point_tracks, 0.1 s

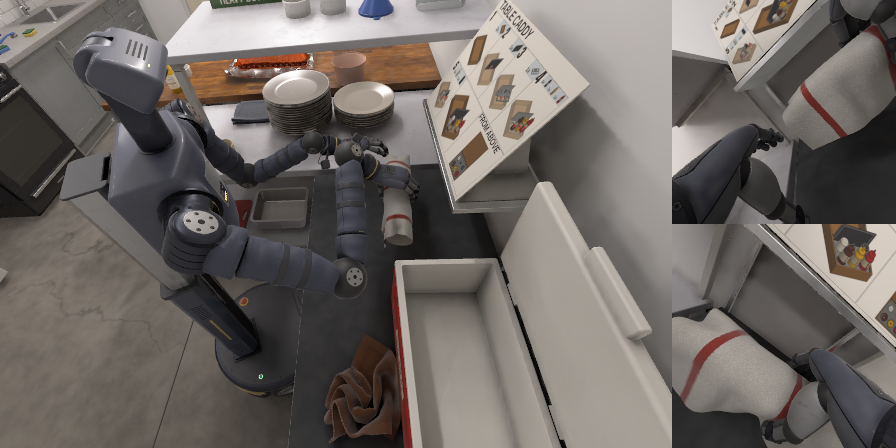R 187 -89 926, 28 59 76, 96 -16 -22, 63, tips 18 3 124, 21 81 125, 4 81 125, -13 82 121, -28 81 109. L 127 -216 1095, 61 44 66, -79 45 42, 96, tips 15 13 122, 21 -106 124, 4 -106 125, -12 -107 122, -28 -105 102. Base. Camera 848, -9 -62 -78
0: (391.9, 163.7, 0.835)
1: (383.5, 195.8, 0.935)
2: (411.5, 190.6, 0.917)
3: (0.018, 0.003, 0.124)
4: (0.021, 0.081, 0.125)
5: (0.004, 0.081, 0.125)
6: (-0.013, 0.082, 0.121)
7: (-0.028, 0.081, 0.109)
10: (351.5, 141.0, 1.015)
11: (357.5, 170.3, 1.119)
12: (385.0, 152.8, 1.070)
13: (0.015, 0.013, 0.122)
14: (0.021, -0.106, 0.124)
15: (0.004, -0.106, 0.125)
16: (-0.012, -0.107, 0.122)
17: (-0.028, -0.105, 0.102)
base: (0.000, 0.000, 0.000)

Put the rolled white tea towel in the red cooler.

0: (391.5, 162.3, 0.816)
1: (385.9, 194.8, 0.914)
2: (409.4, 190.3, 0.898)
3: (0.016, 0.030, 0.122)
4: (0.020, 0.067, 0.124)
5: (0.004, 0.075, 0.123)
6: (-0.012, 0.078, 0.121)
7: (-0.028, 0.079, 0.109)
10: (351.3, 140.9, 1.015)
11: (357.3, 170.3, 1.119)
12: (384.8, 152.8, 1.069)
